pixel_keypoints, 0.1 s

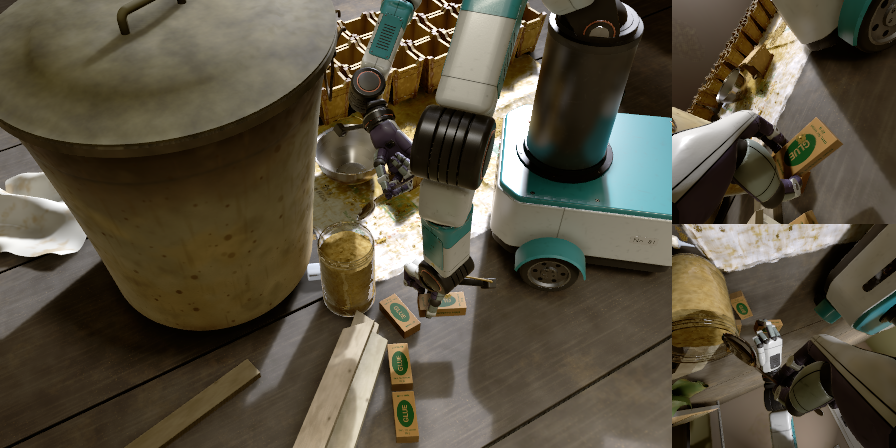R 103 -64 1330, -16 75 -64, 77 50 39, 0, tips 15 41 121, 24 53 121, 6 55 122, -8 29 64, -17 31 56. L 181 154 1386, -8 77 63, 4 64 -77, 36, tips 15 -19 122, 24 -71 123, 6 -71 122, -8 -28 65, -16 -31 57. Camera 1204, -4 -69 -72

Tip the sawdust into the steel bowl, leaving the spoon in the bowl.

R562370513556433518562440519t502511496i499495499m499496498r500500499l500500501 L600548500592626504589603496t501490498i499508499m500504499r500500498l501500501
